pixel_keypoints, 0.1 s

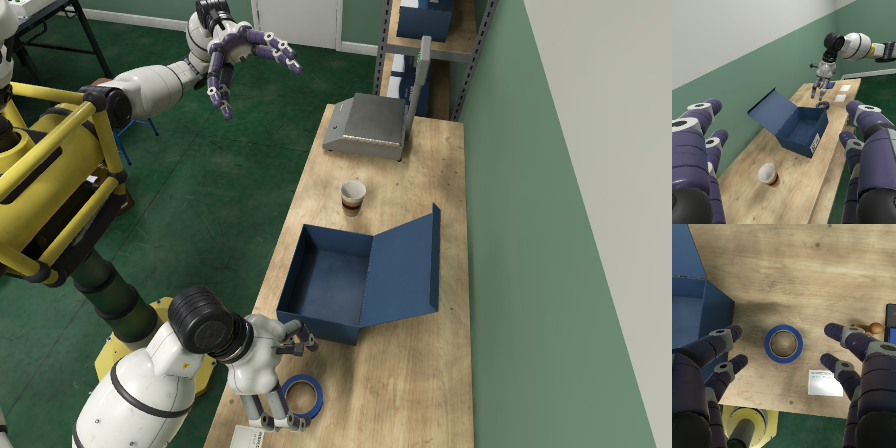R -91 358 866, 40 60 70, -7 78 -62, 135, tips 29 -81 234, 29 80 235, -29 80 235, -29 -80 235. L -214 -382 1041, 48 79 -38, -85 53 3, 202, tips 29 117 235, 29 -117 234, -29 -117 234, -29 117 234. Camera 1061, 4 -63 -78

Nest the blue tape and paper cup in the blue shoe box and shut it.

R438713530469688528458797525t500501500i500501499m500501499r500499499 L405250500388323500455258500
